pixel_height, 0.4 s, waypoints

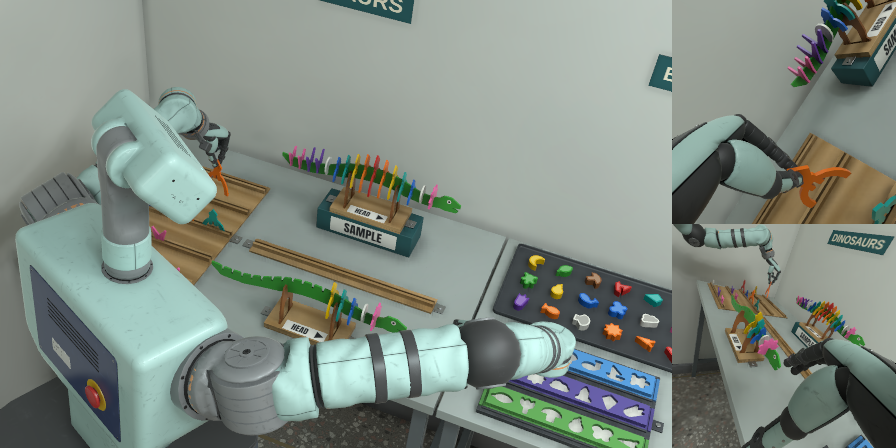R 292 1182 1043, -45 89 2, -29 -17 94, 81, tips 13 -10 103, 18 89 104, 3 90 105. L -178 1190 1590, 0 100 1, -62 1 -79, 0, tips 13 -33 105, 14 -45 106, 5 -37 56. Base. Camera 1354, 5 65 76, 100 -7 0

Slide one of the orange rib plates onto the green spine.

R454358172500500500500t500500500i500500500 L250179205499552500500t501494498i501506498m500500501 B500500500
